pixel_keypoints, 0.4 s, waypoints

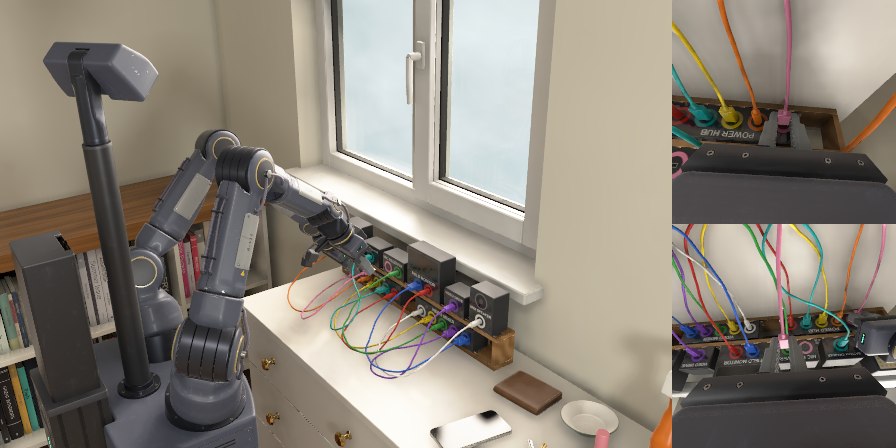R 76 109 1739, 49 64 59, -54 -30 78, 13. L 48 131 1953, 48 64 59, -54 -31 78, 17. Base. Camera 927, -4 -92 -39

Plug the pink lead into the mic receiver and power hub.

R506519500532567503527562497 L499526503518564500523567507 B500500500
